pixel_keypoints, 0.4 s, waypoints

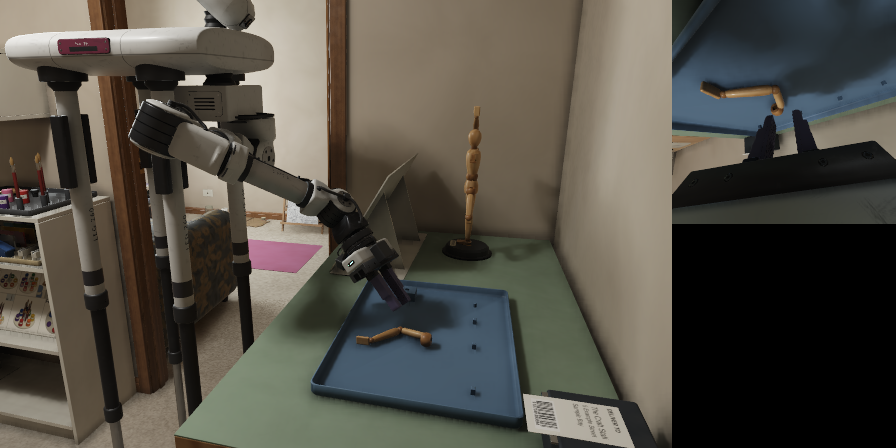R 122 149 949, 55 81 -21, 61 -22 76, 25. Base. Camera 477, -1 -96 -28

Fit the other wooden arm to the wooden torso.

R542578486570664485582651484 B500500500
